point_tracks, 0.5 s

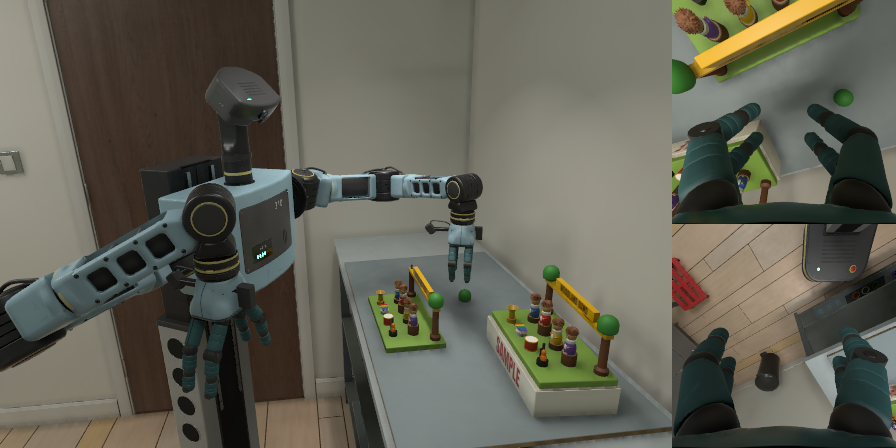R -154 194 670, 4 95 31, 41 -30 86, 112, tips 19 -66 131, 19 66 131, -19 66 131, -19 -66 131. L 320 123 1192, 4 95 30, 31 -30 90, 48, tips 18 32 131, 19 -32 131, -19 -32 131, -19 32 131. Base. Camera 652, -5 -95 -30
0: (218.7, 281.6, 0.633)
1: (198.3, 384.3, 0.613)
2: (254.4, 334.3, 0.726)
3: (0.019, -0.066, 0.131)
4: (0.019, 0.066, 0.131)
5: (-0.019, 0.066, 0.131)
6: (-0.019, -0.066, 0.131)
10: (461.2, 226.2, 1.156)
11: (460.2, 265.5, 1.222)
12: (458.5, 275.8, 1.161)
13: (0.018, 0.032, 0.131)
14: (0.019, -0.032, 0.131)
15: (-0.019, -0.032, 0.131)
16: (-0.019, 0.032, 0.131)
base: (0.000, 0.000, 0.000)

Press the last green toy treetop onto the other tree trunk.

0: (218.8, 281.6, 0.633)
1: (198.4, 384.3, 0.613)
2: (254.4, 334.4, 0.726)
10: (471.7, 239.5, 1.287)
11: (464.4, 274.2, 1.356)
12: (475.3, 283.9, 1.292)
13: (0.018, 0.032, 0.132)
16: (-0.019, 0.031, 0.131)
